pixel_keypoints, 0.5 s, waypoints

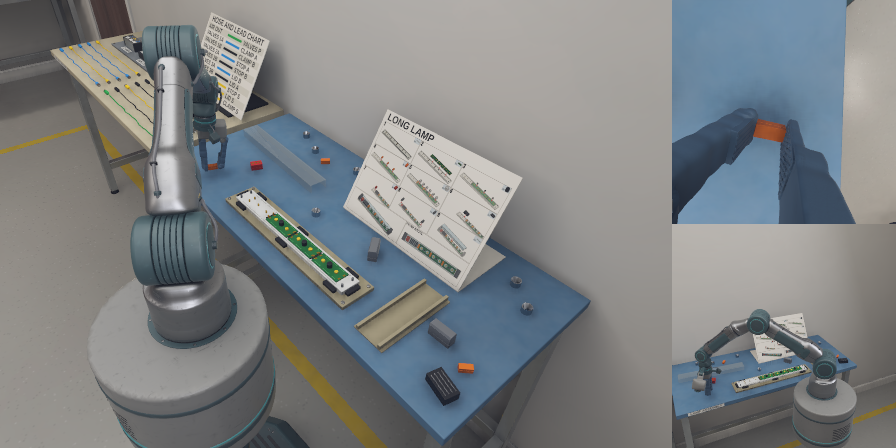R -398 -181 1493, -11 79 60, -95 9 -29, 29. Base. Camera 853, 1 -77 -64

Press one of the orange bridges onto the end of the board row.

R402382405406438406399440409 B500500500
